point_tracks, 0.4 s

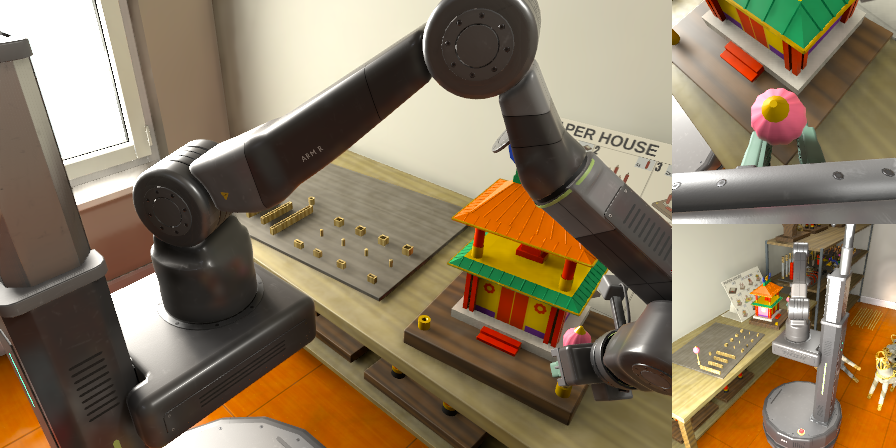R 333 206 752, -5 34 94, 99 -7 8, 22. Base. Camera 651, -2 -86 -52
0: (614.3, 359.7, 0.639)
1: (554.0, 368.9, 0.750)
2: (582.4, 366.2, 0.754)
base: (0.000, 0.000, 0.000)

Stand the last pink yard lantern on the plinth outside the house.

0: (634.8, 356.1, 0.599)
1: (568.0, 366.3, 0.711)
2: (597.9, 363.5, 0.714)
